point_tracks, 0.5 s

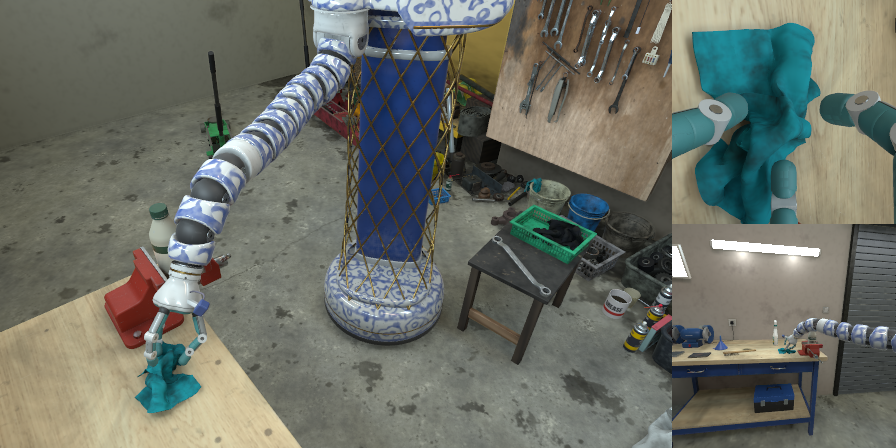R -326 251 863, -22 97 -5, -94 -23 -25, 51, tips 0 -34 147, 29 17 147, -29 17 147. Camera 779, 0 -80 -60
0: (179.5, 292.5, 0.869)
1: (183.5, 356.8, 0.872)
2: (145.3, 351.1, 0.854)
3: (0.000, -0.034, 0.147)
4: (0.029, 0.017, 0.147)
5: (-0.029, 0.017, 0.147)

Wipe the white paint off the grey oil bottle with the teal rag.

0: (173.6, 260.0, 0.830)
1: (177.8, 327.4, 0.833)
2: (137.8, 320.8, 0.816)
3: (0.000, -0.033, 0.147)
4: (0.028, 0.017, 0.147)
5: (-0.030, 0.017, 0.147)
